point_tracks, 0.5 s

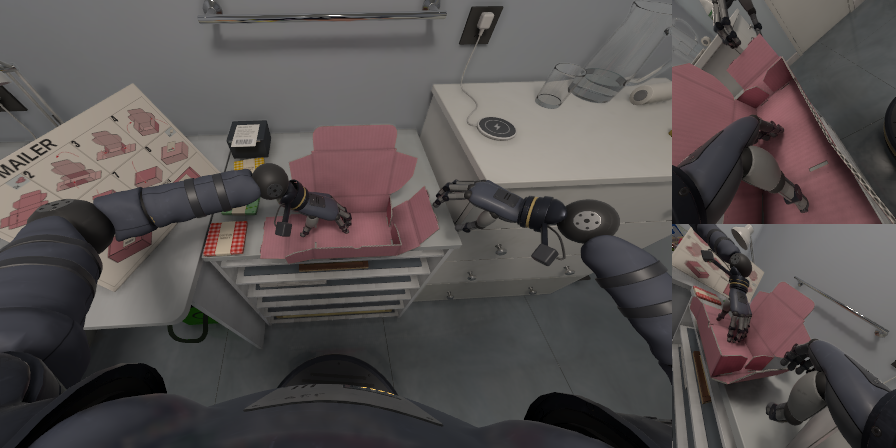R 261 -21 571, -38 27 89, -65 -76 -4, 60, tips 15 9 124, 21 84 125, 4 84 125, -12 85 122, -27 87 110. L -29 19 669, -1 53 85, -99 12 -8, 96, tips 16 12 123, 21 -104 125, 4 -106 125, -12 -107 121, -28 -103 103. Base. Camera 1355, 0 -57 -82
0: (499.1, 194.1, 0.465)
1: (459.9, 227.0, 0.573)
2: (437.9, 200.3, 0.569)
3: (0.015, 0.009, 0.124)
4: (0.021, 0.084, 0.125)
5: (0.004, 0.084, 0.125)
6: (-0.012, 0.085, 0.122)
7: (-0.027, 0.087, 0.110)
10: (322.8, 203.1, 0.567)
11: (302.6, 232.5, 0.664)
12: (345.5, 227.3, 0.674)
13: (0.016, 0.012, 0.123)
14: (0.021, -0.104, 0.125)
15: (0.004, -0.106, 0.125)
16: (-0.012, -0.107, 0.121)
17: (-0.028, -0.103, 0.103)
base: (0.000, 0.000, 0.000)

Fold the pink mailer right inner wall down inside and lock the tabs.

0: (489.5, 200.2, 0.492)
1: (452.8, 232.6, 0.596)
2: (430.9, 207.7, 0.592)
3: (0.016, 0.009, 0.124)
4: (0.021, 0.085, 0.125)
5: (0.004, 0.085, 0.125)
10: (323.1, 206.1, 0.577)
11: (302.7, 234.7, 0.670)
12: (342.1, 231.1, 0.683)
13: (0.015, 0.012, 0.123)
14: (0.021, -0.106, 0.124)
15: (0.005, -0.098, 0.127)
16: (-0.012, -0.107, 0.122)
17: (-0.028, -0.104, 0.102)
